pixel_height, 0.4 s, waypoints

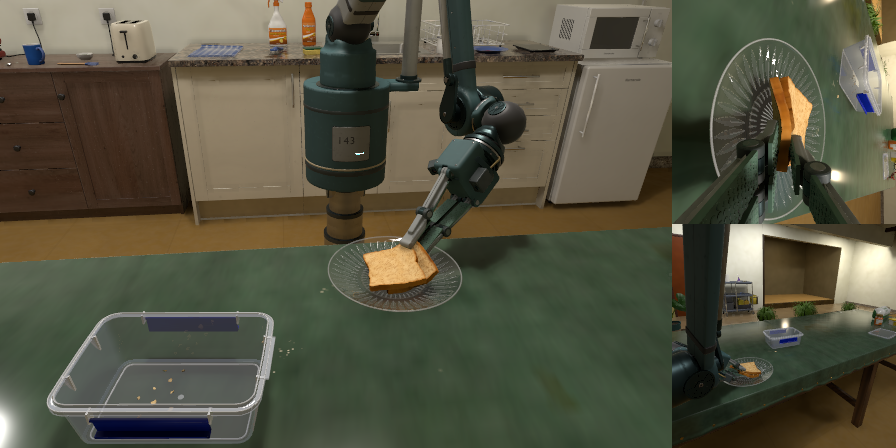R 149 436 748, -61 59 -53, -58 -79 -20, 13. Camera 491, 0 47 88, 100 0 0

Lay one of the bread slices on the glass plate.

R415242051501500500499
